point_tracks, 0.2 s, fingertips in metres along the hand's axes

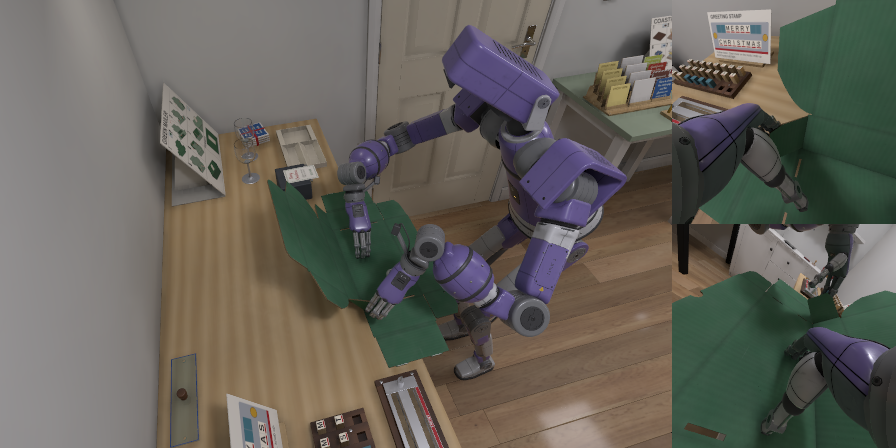R 84 55 1356, 2 72 69, 17 68 -72, 96, tips 14 -12 122, 21 105 125, 4 106 125, -13 107 122. L 122 182 1124, -13 35 93, 55 -75 37, 96, tips 15 12 123, 21 -105 124, 5 -106 125, -12 -107 121. Base. Camera 1820, -2 -70 -71
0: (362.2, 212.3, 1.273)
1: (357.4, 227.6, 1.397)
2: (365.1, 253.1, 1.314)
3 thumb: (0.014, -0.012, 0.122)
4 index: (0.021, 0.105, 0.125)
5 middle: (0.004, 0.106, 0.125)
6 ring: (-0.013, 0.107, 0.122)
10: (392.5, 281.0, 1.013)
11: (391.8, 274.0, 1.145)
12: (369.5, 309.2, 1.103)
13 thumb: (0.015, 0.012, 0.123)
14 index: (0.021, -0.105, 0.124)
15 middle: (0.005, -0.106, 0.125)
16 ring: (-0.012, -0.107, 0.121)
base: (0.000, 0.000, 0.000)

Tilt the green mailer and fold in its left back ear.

0: (362.0, 216.6, 1.283)
1: (357.7, 231.1, 1.406)
2: (364.9, 255.4, 1.331)
3 thumb: (0.010, -0.007, 0.123)
4 index: (0.021, 0.107, 0.124)
5 middle: (0.003, 0.106, 0.127)
10: (394.6, 270.9, 1.032)
11: (397.2, 270.8, 1.162)
12: (371.0, 301.1, 1.116)
14 index: (0.021, -0.106, 0.125)
16 ring: (-0.012, -0.107, 0.122)
